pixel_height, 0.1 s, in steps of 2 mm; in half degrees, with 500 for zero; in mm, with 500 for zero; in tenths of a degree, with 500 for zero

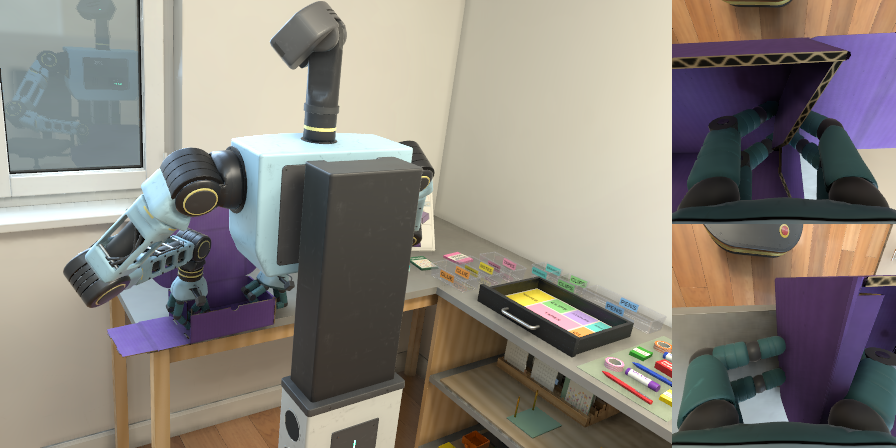R -140 757 1423, -28 94 -19, -78 -34 -53, 8, tips 19 -6 105, 19 18 109, -19 19 109, -19 -6 105. L -312 739 1315, -8 99 12, -85 0 -52, 0, tips 18 2 130, 19 -13 130, -19 -6 129, -19 9 130. Base. Camera 1542, 3 32 95, 100 -9 0

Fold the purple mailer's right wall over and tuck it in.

R260314389498500503501t500501501i500502500m500503500r500502499 L187320400499500500500t501489494i500511496m500510495r500488495 B500500500
